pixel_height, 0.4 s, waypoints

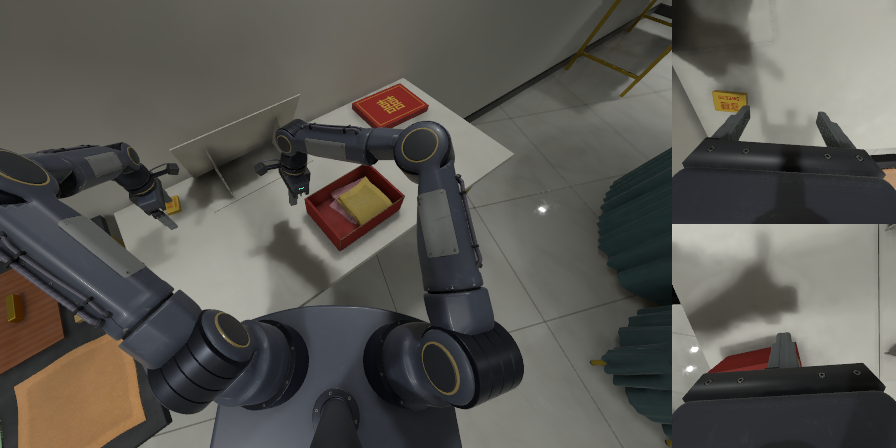R -130 653 459, -14 98 -14, -47 5 88, 0. L -507 671 429, 0 100 0, 44 0 -90, 96. Base. Head 0 60. Camera 778, 0 87 50, 100 0 0

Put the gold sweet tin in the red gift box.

R292200125 L164196067500500501500 B500500500 E500500
